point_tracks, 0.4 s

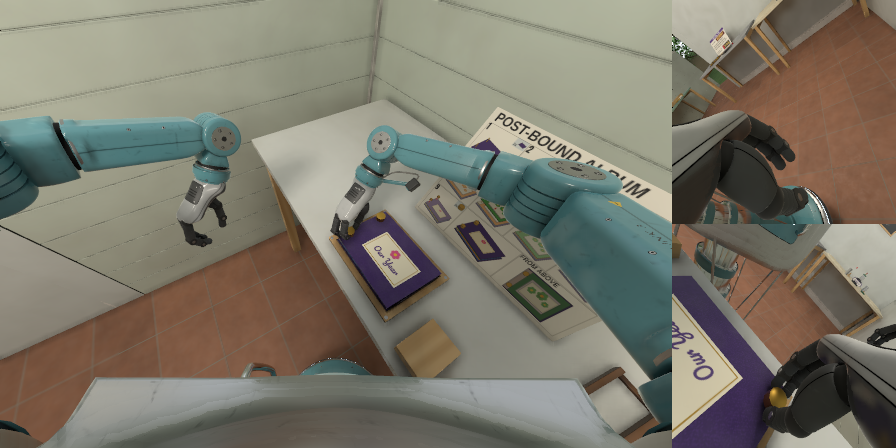R 37 15 577, 0 58 81, -76 53 -37, 21, tips 15 29 124, 24 65 125, 6 65 125. L -287 15 524, 0 59 81, 52 -69 50, 33, tips 15 -23 124, 24 -70 125, 7 -71 126. Base. Head 0 54. Camera 1362, 0 -58 -81
0: (352.1, 197.4, 0.479)
1: (355.2, 224.6, 0.584)
2: (343.5, 233.1, 0.569)
3: (0.015, 0.029, 0.124)
4: (0.024, 0.065, 0.125)
5: (0.006, 0.065, 0.125)
10: (184.3, 193.9, 0.427)
11: (221.2, 221.5, 0.538)
12: (203.3, 237.5, 0.511)
13: (0.015, -0.023, 0.124)
14: (0.024, -0.070, 0.125)
15: (0.007, -0.071, 0.126)
base: (0.000, 0.000, 0.000)
head: (0.001, 0.948)

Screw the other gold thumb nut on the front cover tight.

0: (352.1, 197.6, 0.479)
1: (354.0, 229.0, 0.577)
2: (345.2, 228.7, 0.578)
3: (0.017, 0.044, 0.120)
4: (0.023, 0.058, 0.123)
5: (0.006, 0.058, 0.122)
10: (184.4, 193.8, 0.427)
11: (221.2, 221.5, 0.538)
12: (203.3, 237.5, 0.511)
